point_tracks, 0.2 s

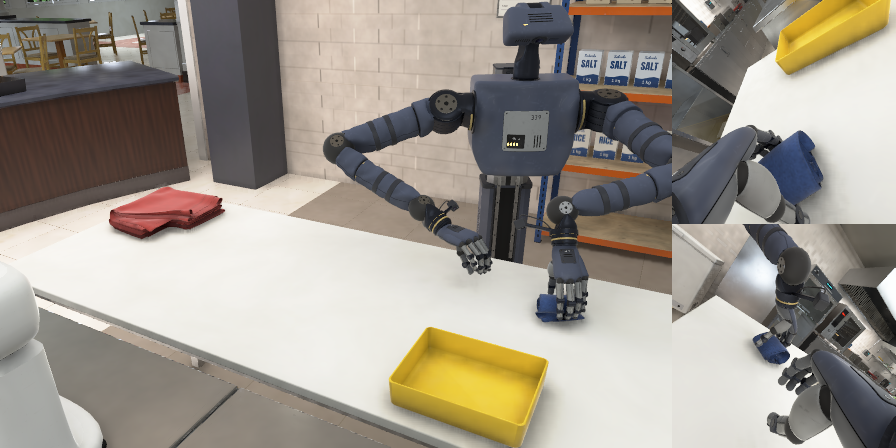R 373 116 1497, 34 94 4, 57 -18 -80, 38, tips 15 20 124, 21 73 126, 4 73 125, -13 74 122, -28 76 109. L 534 188 1377, 3 90 44, 8 -44 90, 90, tips 15 6 125, 21 -99 126, 3 -99 126, -13 -99 122, -28 -99 105. Base. Camera 783, -4 -91 -41
0: (461.7, 224.3, 1.492)
1: (468.6, 268.4, 1.520)
2: (485.7, 265.8, 1.473)
3: (0.015, 0.020, 0.124)
4: (0.021, 0.073, 0.126)
5: (0.004, 0.073, 0.125)
6: (-0.013, 0.074, 0.122)
7: (-0.028, 0.076, 0.109)
10: (562.8, 257.6, 1.324)
11: (549.9, 288.7, 1.426)
12: (562.2, 314.1, 1.327)
13: (0.015, 0.006, 0.125)
14: (0.021, -0.099, 0.126)
15: (0.003, -0.099, 0.126)
16: (-0.013, -0.099, 0.122)
17: (-0.028, -0.099, 0.105)
base: (0.000, 0.000, 0.000)

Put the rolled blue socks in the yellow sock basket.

0: (461.7, 224.2, 1.492)
1: (468.7, 268.3, 1.520)
2: (485.7, 265.8, 1.473)
3: (0.015, 0.021, 0.125)
5: (0.004, 0.074, 0.125)
10: (561.8, 260.8, 1.330)
11: (549.4, 292.4, 1.430)
12: (561.8, 317.2, 1.331)
15: (0.004, -0.099, 0.125)
17: (-0.028, -0.100, 0.105)
